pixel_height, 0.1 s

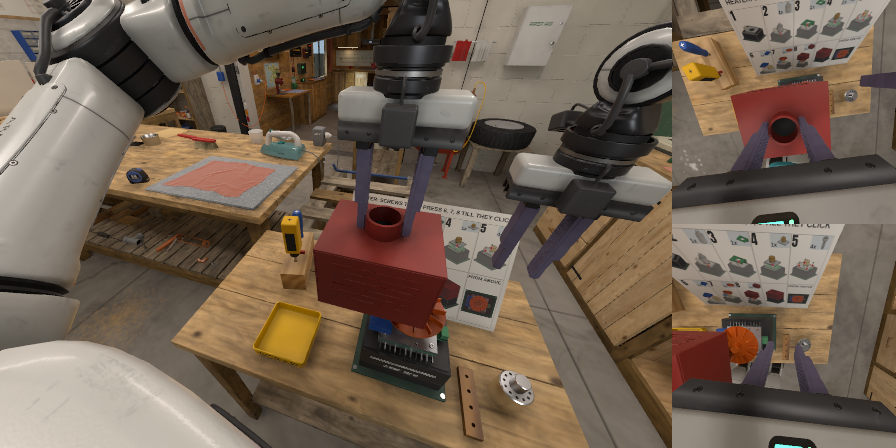R 290 270 246, 1 100 0, 91 -1 -41, 39. L 70 197 261, 1 100 0, 96 0 -29, 54. Base. Camera 576, 0 61 79, 100 0 0

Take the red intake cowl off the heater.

R483272282500495501500 L349228358499500501490 B500500500
